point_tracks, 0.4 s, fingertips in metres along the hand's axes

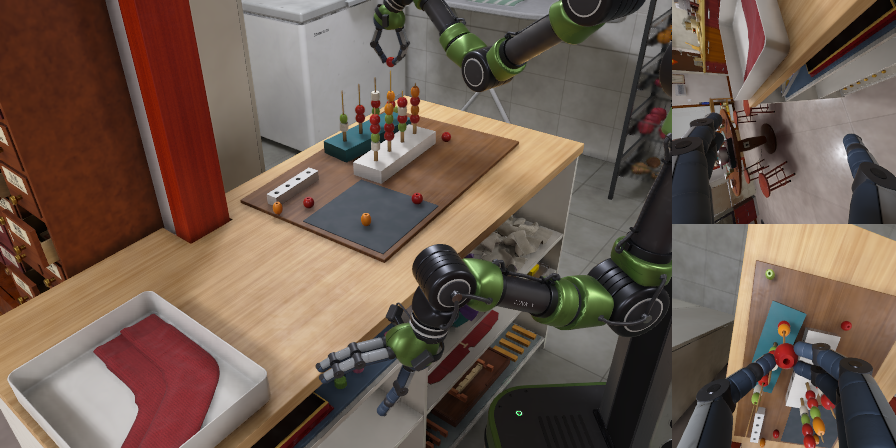R 157 -483 1805, 6 83 56, 93 15 -32, 18, tips 0 -17 145, 12 19 147, -12 17 146. L 33 259 971, -74 64 20, 63 55 55, 126, tips 0 75 145, 12 -74 147, -12 -74 147. Base. Camera 861, -6 -83 -56
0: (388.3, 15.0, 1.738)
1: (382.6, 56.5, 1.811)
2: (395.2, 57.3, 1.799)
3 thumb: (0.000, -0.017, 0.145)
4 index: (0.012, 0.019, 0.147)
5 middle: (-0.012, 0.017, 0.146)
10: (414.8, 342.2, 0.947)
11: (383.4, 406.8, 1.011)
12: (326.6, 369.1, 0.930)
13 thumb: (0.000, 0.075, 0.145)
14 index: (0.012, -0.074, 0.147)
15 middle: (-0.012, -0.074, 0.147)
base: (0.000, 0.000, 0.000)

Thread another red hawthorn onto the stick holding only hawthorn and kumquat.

0: (387.7, 20.3, 1.747)
1: (384.5, 61.5, 1.818)
2: (391.9, 62.0, 1.811)
3 thumb: (0.000, -0.011, 0.144)
4 index: (0.012, 0.014, 0.145)
5 middle: (-0.012, 0.012, 0.145)
10: (414.9, 342.3, 0.947)
11: (383.4, 406.8, 1.011)
12: (326.7, 369.3, 0.930)
